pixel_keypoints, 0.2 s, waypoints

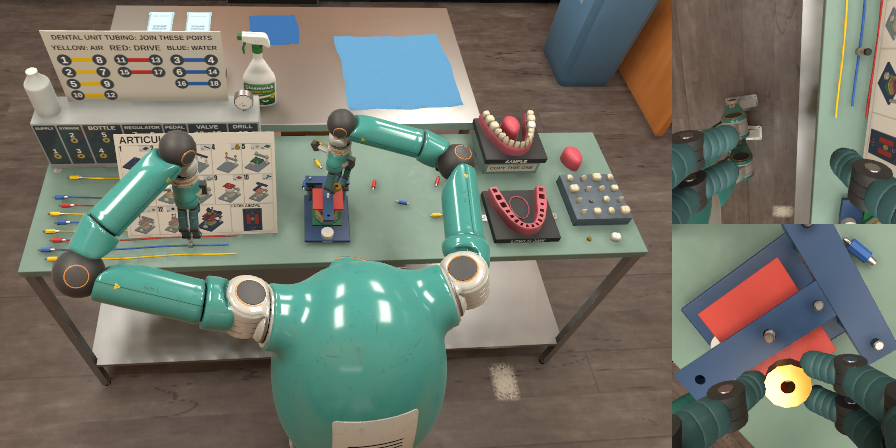R 1 -107 1608, -6 59 80, 48 -69 54, 19, tips 0 -18 145, 12 17 147, -12 19 147. L -322 -8 1321, -6 59 80, -4 -81 59, 53, tips 0 36 145, 12 -34 147, -12 -35 147. Base. Camera 1387, 6 -59 -81

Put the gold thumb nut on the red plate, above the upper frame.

R502397500497445502502437497t500506498i500496499m500494498 L351443500360474500357513500t500500500i500500500m500500500 B500500500
